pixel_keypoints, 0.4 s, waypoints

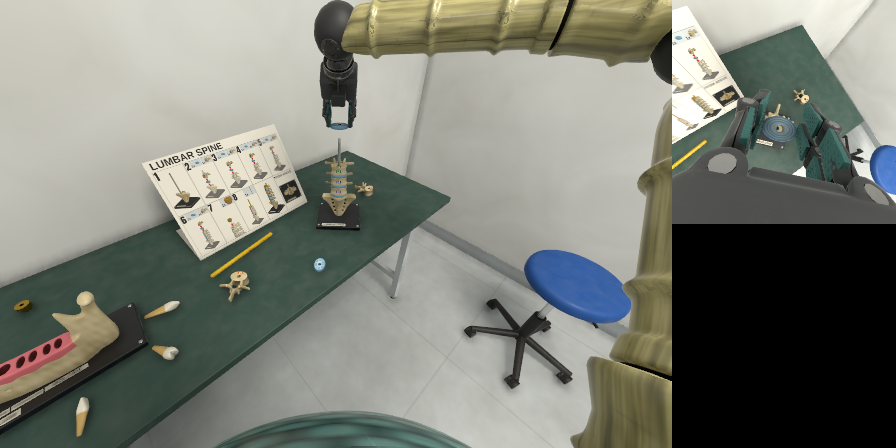R 10 -292 681, 3 24 97, 100 3 -4, 45. Base. Head -6 40. Camera 572, 0 -76 -65

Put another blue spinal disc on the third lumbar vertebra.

R502322560493365550513366550 B500500500
